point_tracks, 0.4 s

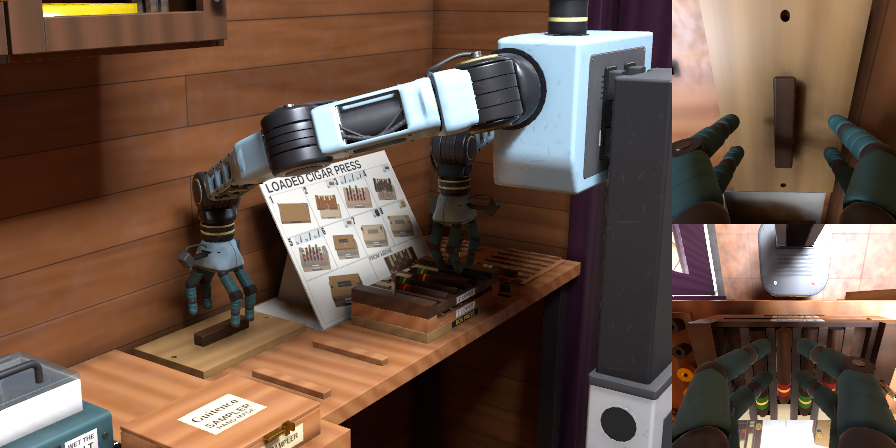R 227 72 1758, 4 97 23, -59 21 -78, 24, tips 19 -20 131, 19 20 131, -19 20 131, -19 -20 131. L -205 154 1645, 1 97 25, -80 -14 58, 85, tips 19 51 131, 19 -51 131, -19 -50 131, -19 51 131. Base. Camera 617, -1 -97 -25
0: (453.7, 199.3, 1.731)
1: (459.9, 258.3, 1.775)
2: (448.5, 263.8, 1.741)
3: (0.019, -0.020, 0.131)
4: (0.019, 0.020, 0.131)
5: (-0.019, 0.020, 0.131)
6: (-0.019, -0.020, 0.131)
10: (217.3, 244.6, 1.615)
11: (199.0, 303.9, 1.675)
12: (241.9, 315.5, 1.614)
13: (0.019, 0.051, 0.131)
14: (0.019, -0.051, 0.131)
15: (-0.019, -0.050, 0.131)
16: (-0.019, 0.051, 0.131)
base: (0.000, 0.000, 0.000)

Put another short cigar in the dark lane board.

0: (458.5, 184.7, 1.749)
1: (474.2, 241.3, 1.808)
2: (443.1, 251.2, 1.743)
3: (0.019, -0.050, 0.131)
4: (0.019, 0.050, 0.131)
5: (-0.019, 0.050, 0.131)
6: (-0.019, -0.050, 0.131)
10: (217.2, 244.7, 1.615)
11: (198.7, 304.0, 1.675)
12: (241.8, 315.6, 1.614)
15: (-0.019, -0.051, 0.131)
